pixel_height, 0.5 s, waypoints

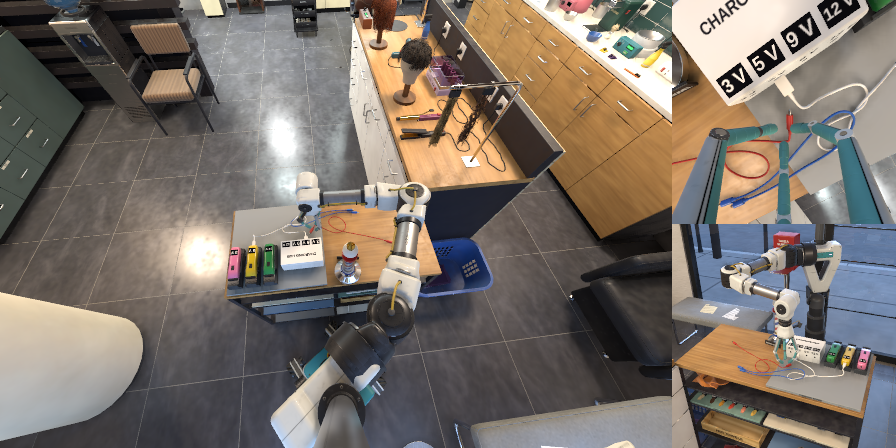R -104 976 543, 1 100 -3, -56 3 83, 23, tips 0 -18 200, 16 9 199, -15 9 199. Base. Head -42 60. Camera 1026, 0 87 49, 100 0 0

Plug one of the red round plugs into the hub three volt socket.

R312228029503535500501t500499500i501501500m500500500 B500500500 E500500
